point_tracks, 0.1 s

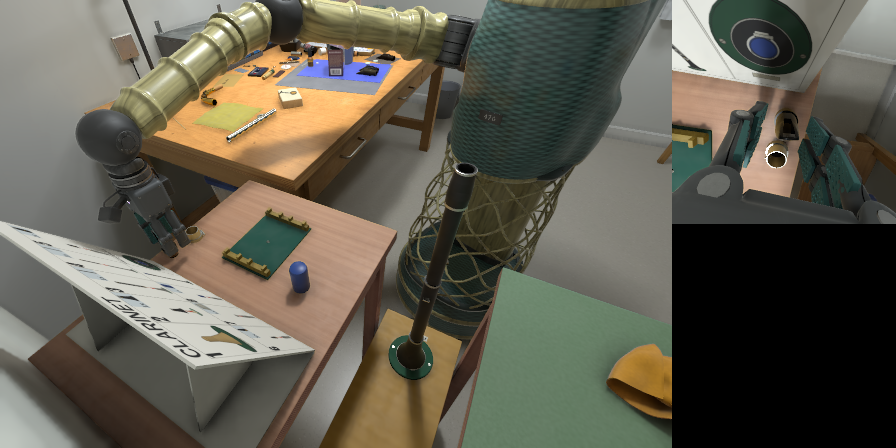R -355 28 668, 3 72 69, -81 -39 44, 50. Base. Camera 1369, -4 -72 -69
0: (141.1, 191.7, 0.585)
1: (176.6, 243.5, 0.652)
2: (157.8, 229.8, 0.683)
base: (0.000, 0.000, 0.000)

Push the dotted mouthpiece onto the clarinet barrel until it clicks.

0: (140.8, 191.4, 0.584)
1: (170.7, 239.2, 0.661)
2: (162.7, 233.4, 0.674)
